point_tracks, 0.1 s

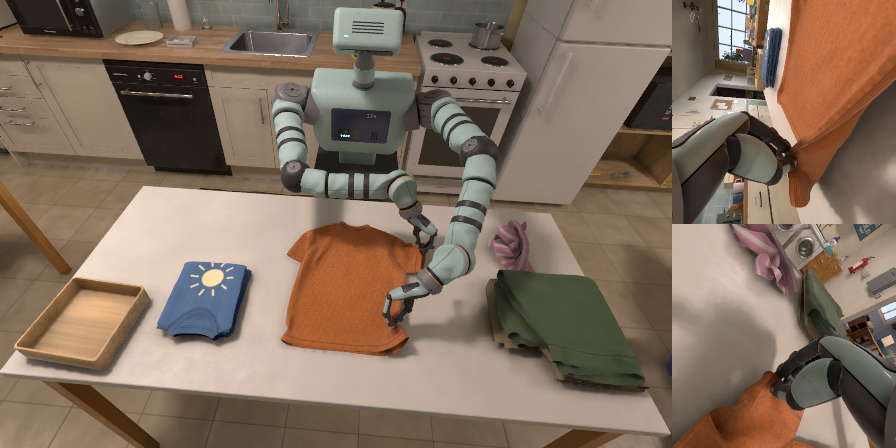R 248 66 1013, -8 79 61, 89 34 -32, 0, tips 13 38 102, 18 47 105, 4 46 104. L 139 234 815, -17 97 17, 99 16 4, 0, tips 15 -39 102, 18 -49 105, 3 -41 102. Base. Camera 1610, 2 -72 -70
0: (430.0, 212.2, 0.940)
1: (416.5, 244.2, 1.016)
2: (423.1, 246.7, 1.010)
3: (0.013, 0.038, 0.102)
4: (0.018, 0.047, 0.105)
5: (0.004, 0.046, 0.104)
10: (404.5, 274.3, 0.794)
11: (398.3, 323.1, 0.815)
12: (390.0, 321.8, 0.815)
13: (0.015, -0.039, 0.102)
14: (0.018, -0.049, 0.105)
15: (0.003, -0.041, 0.102)
base: (0.000, 0.000, 0.000)

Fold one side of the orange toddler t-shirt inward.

0: (429.9, 209.9, 0.936)
1: (416.6, 242.4, 1.012)
2: (423.3, 244.7, 1.005)
3: (0.014, 0.046, 0.099)
4: (0.017, 0.039, 0.102)
5: (0.003, 0.044, 0.103)
10: (406.3, 275.0, 0.794)
11: (400.1, 323.8, 0.815)
12: (391.8, 322.5, 0.814)
13: (0.017, -0.063, 0.087)
14: (0.016, -0.025, 0.094)
15: (0.004, -0.036, 0.099)
